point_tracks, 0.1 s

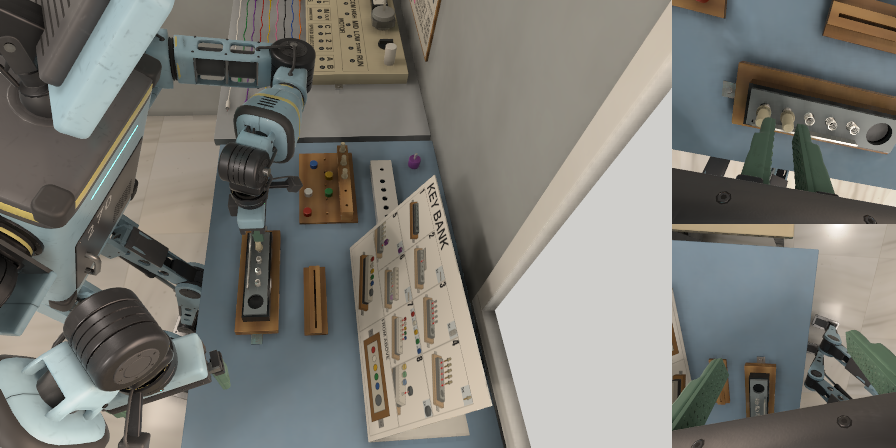R -206 223 586, -2 57 82, -94 26 -20, 110. L -163 15 950, -2 56 83, 5 83 -56, 18. Base. Camera 920, 2 -56 -83
0: (147.4, 365.8, 0.487)
1: (226.4, 377.3, 0.599)
2: (125.4, 410.9, 0.573)
10: (250.4, 195.7, 0.851)
11: (257.5, 237.8, 0.940)
12: (258.3, 222.8, 0.961)
base: (0.000, 0.000, 0.000)

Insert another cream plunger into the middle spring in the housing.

0: (147.4, 365.6, 0.487)
1: (226.4, 377.1, 0.599)
2: (125.3, 410.7, 0.573)
10: (264.1, 179.6, 0.856)
11: (269.6, 223.4, 0.944)
12: (270.2, 208.1, 0.966)
